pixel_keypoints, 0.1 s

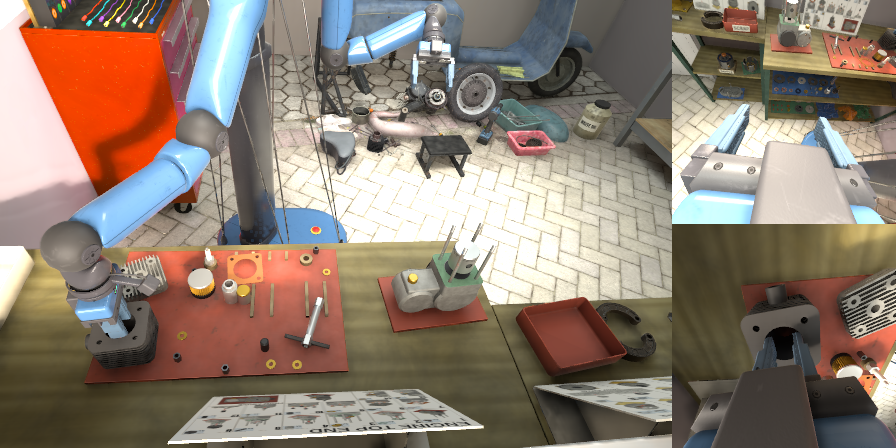R -403 185 747, -8 68 73, -19 -73 66, 27. L 283 -413 1185, -8 98 -18, -100 -8 -3, 94. Base. Camera 803, 8 -68 -72

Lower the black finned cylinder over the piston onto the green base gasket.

R259581481278659478284618488 L595236502575288502613293502 B500500500
